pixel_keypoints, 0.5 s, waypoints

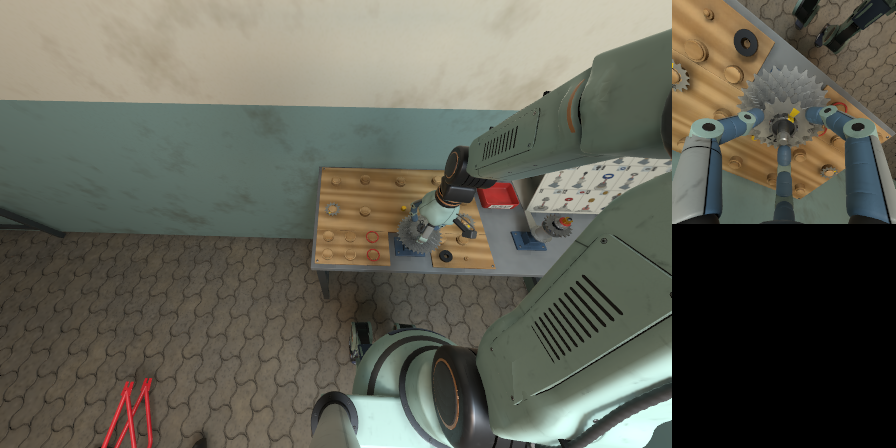R 252 9 641, 0 46 89, -100 5 -3, 54, tips 0 -34 147, 32 18 147, -30 18 147. Base. Camera 1507, 0 -46 -89

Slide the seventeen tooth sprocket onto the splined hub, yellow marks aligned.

R604471502601502502572504501t500494500i503502500m495502500 B500500500
